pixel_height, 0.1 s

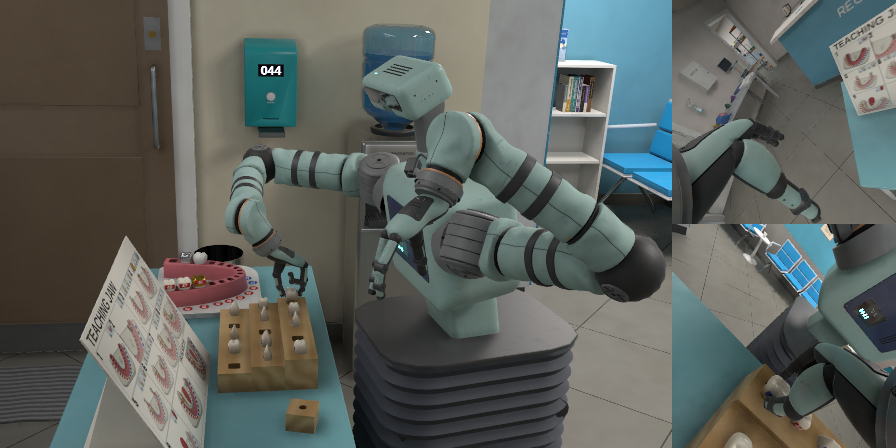R -78 647 1468, 0 100 0, 99 0 13, 14, tips 13 21 104, 13 57 105, 6 37 57. L 96 376 907, 0 100 1, 69 0 73, 81, tips 13 10 103, 18 -89 104, 3 -90 105. Base. Camera 736, 1 32 95, 100 -3 0

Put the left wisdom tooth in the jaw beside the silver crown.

R289273129500504500486t501512497i501487496m500500498 L399277360 B500500500
